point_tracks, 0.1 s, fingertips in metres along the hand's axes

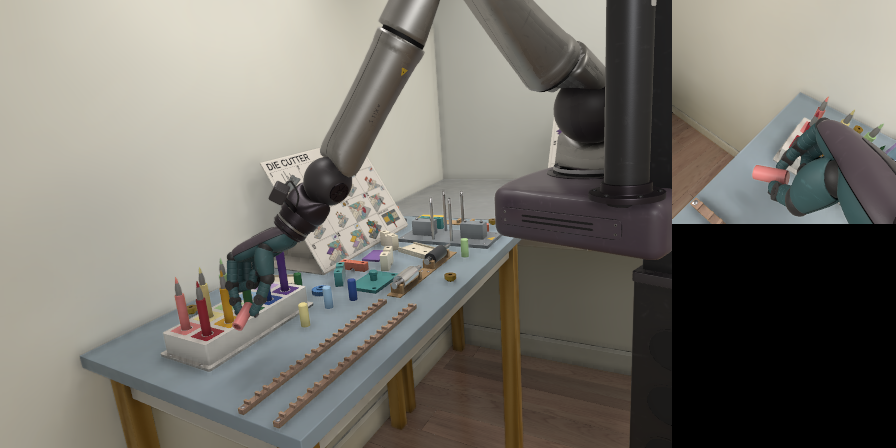R -142 131 807, -9 99 -11, -93 -4 38, 5, tips 16 31 124, 16 58 126, 7 44 66, -10 42 59, -21 41 53. Base. Camera 420, -11 -96 -25
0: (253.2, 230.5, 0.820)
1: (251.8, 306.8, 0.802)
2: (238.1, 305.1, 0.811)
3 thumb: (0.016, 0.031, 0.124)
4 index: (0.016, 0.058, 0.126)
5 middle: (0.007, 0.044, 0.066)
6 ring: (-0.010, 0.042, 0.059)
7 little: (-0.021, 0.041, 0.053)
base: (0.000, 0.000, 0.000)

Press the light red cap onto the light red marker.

0: (234.1, 207.5, 0.796)
1: (239.6, 284.0, 0.803)
2: (228.4, 282.9, 0.810)
3 thumb: (0.017, 0.042, 0.121)
4 index: (0.017, 0.049, 0.122)
5 middle: (0.007, 0.044, 0.063)
6 ring: (-0.010, 0.043, 0.056)
7 little: (-0.021, 0.042, 0.052)
